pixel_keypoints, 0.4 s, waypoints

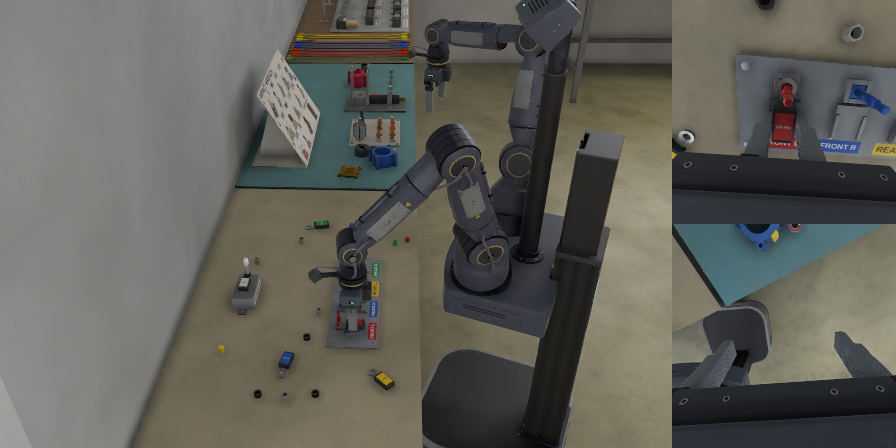R 318 -394 2200, 3 82 57, 43 -52 74, 110. L 42 234 1666, 3 82 57, 9 -57 82, 25. Base. Camera 1177, -3 -82 -57

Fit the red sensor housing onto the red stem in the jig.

R599262500 L515588502517637500515653504 B500500500
